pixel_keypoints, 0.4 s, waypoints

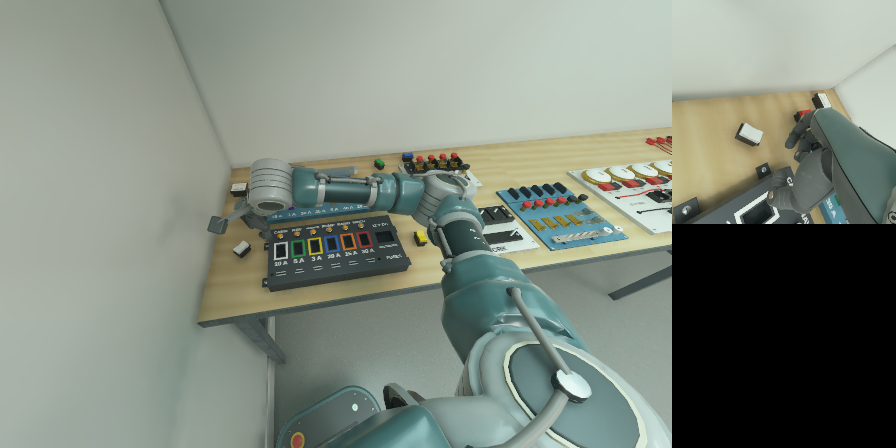R -195 22 563, 1 65 76, -76 -48 43, 17, tips 17 24 106, 17 68 108, 6 44 74, -10 40 66, -21 39 59. Base. Camera 515, 0 -66 -75

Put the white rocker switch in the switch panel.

R383471517406525519398518509t500501501i500500499m500500500r500500500l500500501 B500500500
